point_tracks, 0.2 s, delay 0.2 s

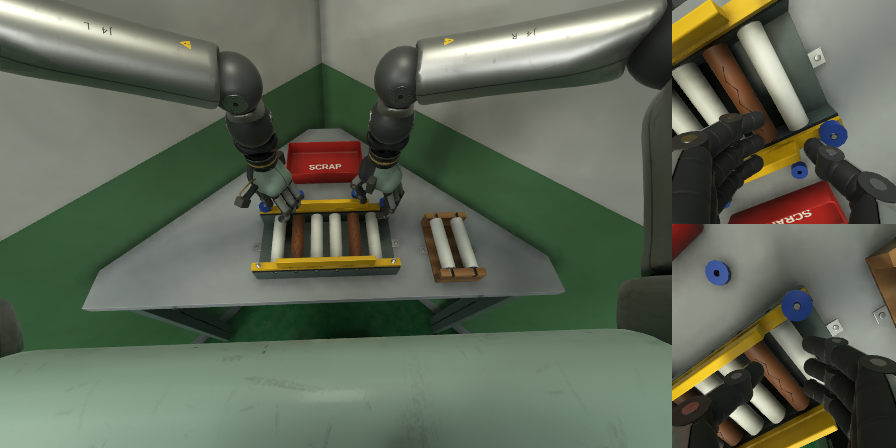R 93 -51 628, 0 53 85, 88 41 -25, 35, tips 0 -27 145, 23 25 146, 0 26 147, -23 25 146. L -141 -43 623, 1 54 84, -87 -42 27, 35, tips 0 27 145, 23 -25 146, 0 -26 147, -23 -26 147. Base. Head -2 59. Camera 640, 0 -51 -86
0: (380.1, 167.2, 0.526)
1: (362.6, 197.7, 0.635)
2: (383.2, 206.5, 0.621)
3: (0.000, -0.027, 0.145)
4: (0.023, 0.025, 0.146)
5: (0.000, 0.026, 0.147)
6: (-0.023, 0.025, 0.146)
10: (265.5, 170.3, 0.521)
11: (268.0, 200.9, 0.630)
12: (286.3, 209.9, 0.615)
13: (0.000, 0.027, 0.145)
14: (0.023, -0.025, 0.146)
15: (0.000, -0.026, 0.147)
16: (-0.023, -0.026, 0.147)
base: (0.000, 0.000, 0.000)
head: (-0.035, 1.027)

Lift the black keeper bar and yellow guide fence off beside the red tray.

0: (396.9, 202.9, 0.483)
1: (381.3, 226.1, 0.598)
2: (391.9, 246.0, 0.568)
3: (0.000, -0.028, 0.145)
10: (247.9, 207.0, 0.479)
11: (261.3, 230.1, 0.592)
12: (265.2, 250.0, 0.563)
head: (-0.036, 1.026)
